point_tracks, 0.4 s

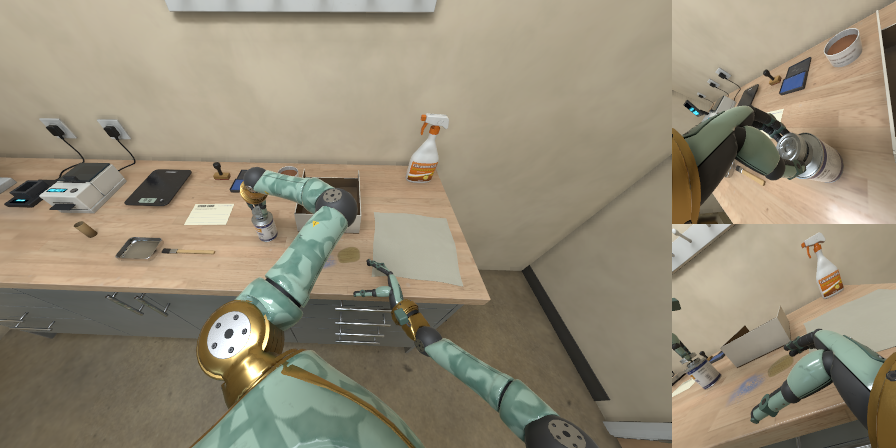R 74 141 591, -88 -14 46, 42 -69 59, 81, tips 13 -10 103, 18 89 104, 3 90 105. L -230 -40 673, 1 65 76, 70 54 -46, 38, tips 13 -14 105, 18 -64 105, 4 -64 105. Camera 602, 0 -65 -76
0: (409.9, 289.0, 0.536)
1: (356.1, 293.2, 0.561)
2: (369.3, 261.4, 0.621)
3: (0.013, -0.010, 0.103)
4: (0.018, 0.089, 0.104)
5: (0.003, 0.090, 0.105)
10: (246.3, 177.4, 0.582)
11: (263.9, 214.5, 0.659)
12: (253.4, 204.7, 0.686)
13: (0.013, -0.014, 0.105)
14: (0.018, -0.064, 0.105)
15: (0.004, -0.064, 0.105)

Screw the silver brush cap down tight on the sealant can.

0: (410.0, 289.1, 0.535)
1: (356.1, 293.2, 0.561)
2: (369.4, 261.4, 0.620)
10: (247.1, 181.0, 0.590)
11: (263.2, 215.8, 0.672)
12: (255.5, 208.7, 0.691)
13: (0.015, -0.034, 0.100)
14: (0.017, -0.050, 0.102)
15: (0.004, -0.059, 0.103)
